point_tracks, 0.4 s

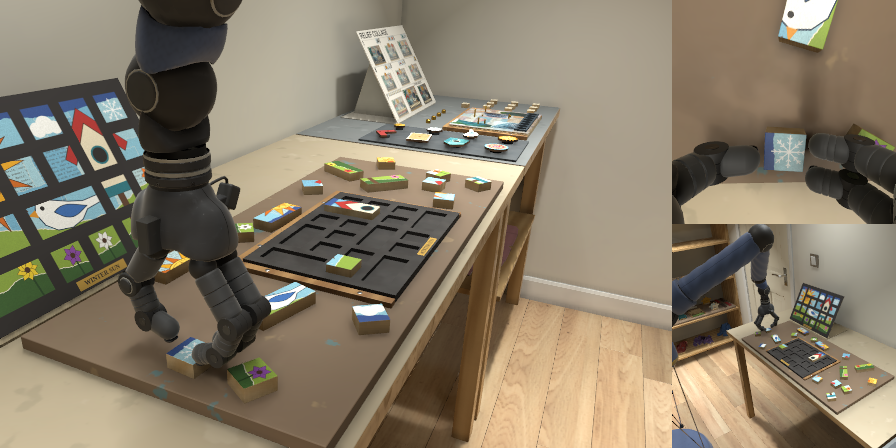R -150 125 607, -3 93 37, 87 20 -45, 38, tips 0 -31 159, 15 29 160, -15 29 160. Base. Camera 1190, 3 -93 -38
0: (182.3, 236.8, 0.563)
1: (169.4, 335.7, 0.620)
2: (211.9, 352.2, 0.594)
3: (0.000, -0.031, 0.159)
4: (0.015, 0.029, 0.160)
5: (-0.015, 0.029, 0.160)
base: (0.000, 0.000, 0.000)

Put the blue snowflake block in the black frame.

0: (182.8, 244.3, 0.566)
1: (169.7, 342.1, 0.623)
2: (212.0, 358.8, 0.597)
3: (0.000, -0.031, 0.160)
